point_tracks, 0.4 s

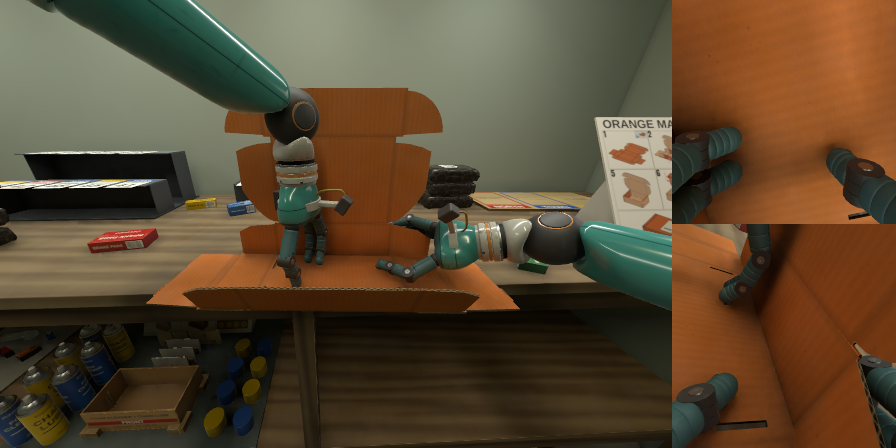R 98 45 428, -84 11 52, 27 -76 59, 51, tips 0 -38 145, 12 34 147, -12 28 146. L -53 74 391, 2 92 38, -31 37 -88, 52, tips 0 35 146, 12 -34 147, -12 -34 146. Base. Head -2 23. Camera 1056, 0 -92 -38
0: (457.0, 242.6, 0.365)
1: (383.5, 262.7, 0.407)
2: (388.5, 232.1, 0.449)
3: (0.000, -0.038, 0.145)
4: (0.012, 0.034, 0.147)
5: (-0.012, 0.028, 0.146)
10: (298.6, 198.9, 0.345)
11: (294.7, 277.4, 0.359)
12: (312.7, 255.1, 0.422)
13: (0.000, 0.035, 0.146)
14: (0.012, -0.034, 0.147)
15: (-0.012, -0.034, 0.146)
base: (0.000, 0.000, 0.000)
head: (-0.041, 0.393)

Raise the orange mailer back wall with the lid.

0: (454.6, 253.7, 0.369)
1: (381.6, 273.0, 0.413)
2: (387.9, 236.6, 0.455)
3: (0.000, -0.050, 0.146)
4: (0.012, 0.028, 0.145)
5: (-0.012, 0.027, 0.146)
10: (298.2, 208.1, 0.352)
11: (294.8, 285.1, 0.365)
12: (312.8, 261.7, 0.429)
13: (0.000, 0.033, 0.147)
14: (0.012, -0.034, 0.146)
15: (-0.012, -0.041, 0.148)
